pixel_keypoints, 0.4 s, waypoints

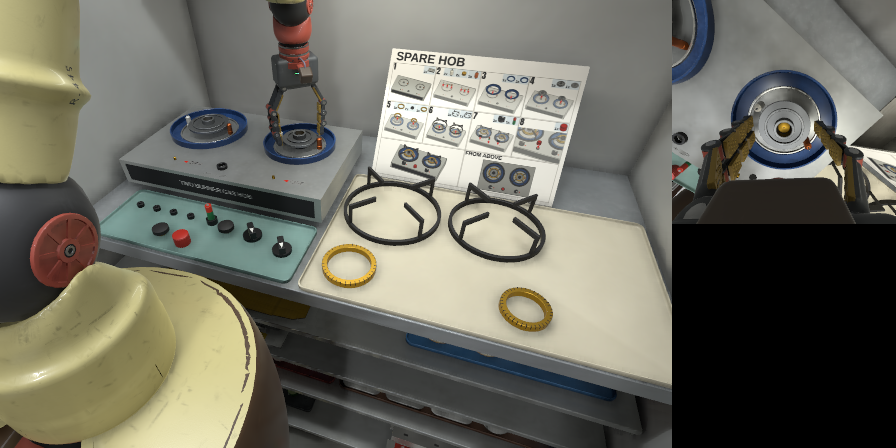R -88 -220 955, 0 76 65, 92 -25 30, 95. Base. Camera 1381, -1 -75 -66

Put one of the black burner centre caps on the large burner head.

R447272433435356445467347434 B500500500
